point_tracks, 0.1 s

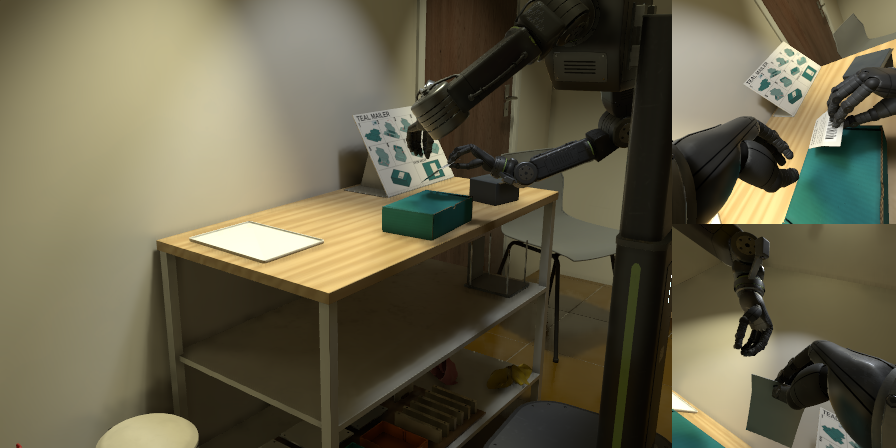R 326 -171 1914, -93 31 19, -33 -94 -11, 0, tips 13 35 104, 17 44 105, 3 45 105, -10 49 101, -23 44 92. L 244 -193 1851, 4 92 39, 25 37 -90, 12, tips 13 -27 105, 18 -51 105, 4 -52 105, -10 -52 102, -23 -54 92. Base. Camera 1339, -1 -96 -27
0: (492.7, 148.0, 1.890)
1: (452.1, 165.6, 1.915)
2: (449.8, 158.8, 1.913)
3: (0.013, 0.035, 0.104)
4: (0.017, 0.044, 0.105)
5: (0.003, 0.045, 0.105)
6: (-0.010, 0.049, 0.101)
7: (-0.023, 0.044, 0.092)
10: (425.4, 108.6, 1.804)
11: (427.0, 153.7, 1.836)
12: (422.7, 150.5, 1.865)
13: (0.013, -0.027, 0.105)
14: (0.018, -0.051, 0.105)
15: (0.004, -0.052, 0.105)
16: (-0.010, -0.052, 0.102)
17: (-0.023, -0.054, 0.092)
base: (0.000, 0.000, 0.000)

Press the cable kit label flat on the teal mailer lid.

0: (484.3, 149.5, 1.871)
1: (443.6, 167.6, 1.894)
2: (441.2, 160.9, 1.890)
3: (0.014, 0.043, 0.101)
4: (0.017, 0.037, 0.102)
5: (0.003, 0.042, 0.103)
7: (-0.023, 0.043, 0.092)
10: (414.7, 108.9, 1.804)
11: (416.9, 153.8, 1.840)
12: (415.1, 150.1, 1.868)
13: (0.012, -0.027, 0.104)
15: (0.004, -0.051, 0.105)
